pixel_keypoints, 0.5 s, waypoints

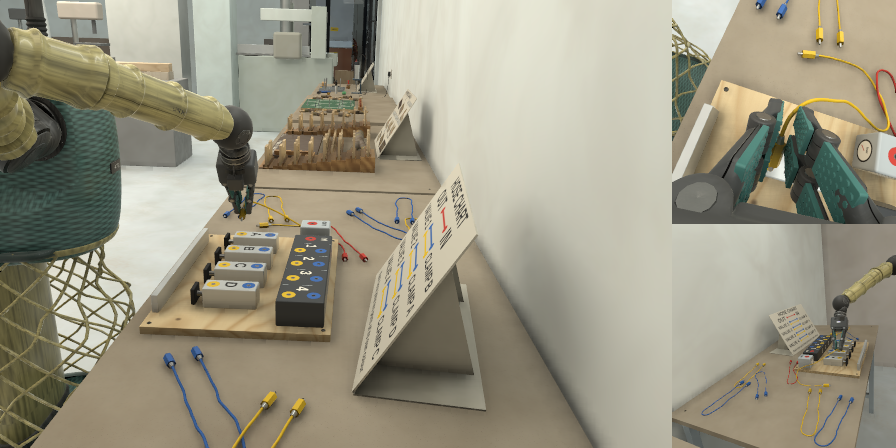R -215 -53 1269, -3 60 80, 100 3 1, 14. Base. Camera 501, 3 -94 -33

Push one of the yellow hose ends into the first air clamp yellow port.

R406411487399464485410464489 B500500500
